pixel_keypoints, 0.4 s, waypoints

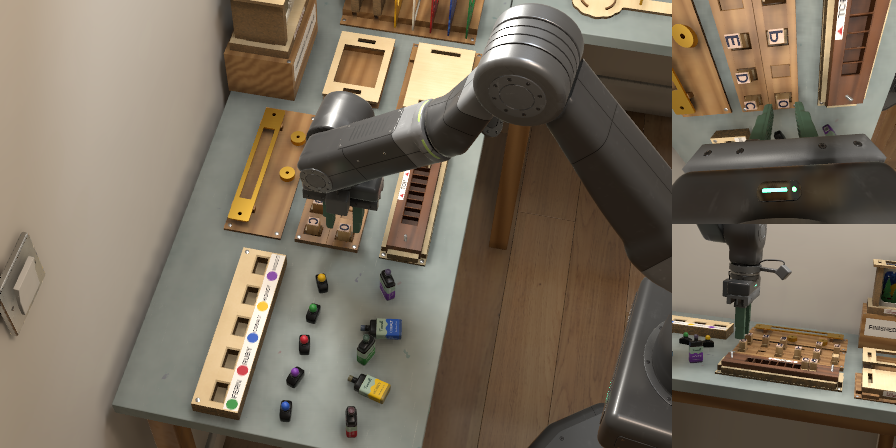R 12 -4 1695, 2 57 82, 97 18 -15, 30. Camera 1432, -2 -58 -82

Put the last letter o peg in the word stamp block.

R506436512491503511522512511
